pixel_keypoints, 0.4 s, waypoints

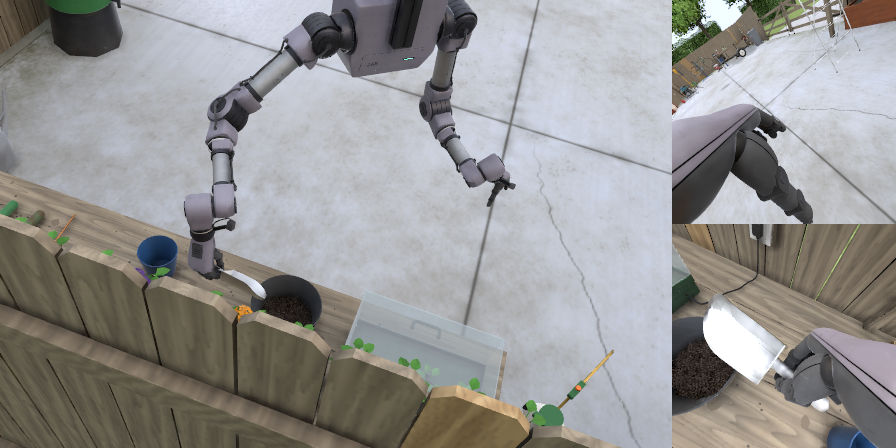R -324 131 1666, 26 38 89, -32 90 -30, 0, tips 16 47 121, 21 56 125, 5 45 121, -12 43 56, -28 40 51. L 577 -106 2123, -3 69 73, -59 58 -57, 96, tips 15 12 123, 26 -105 124, 5 -106 125, -16 -106 122, -40 -102 103. Base. Camera 1596, 12 -63 -77

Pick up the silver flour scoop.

R364546499385563499383572499t502520490i499485494m500495497r500500500l500500500 L665417500650468500664442500 B500545525
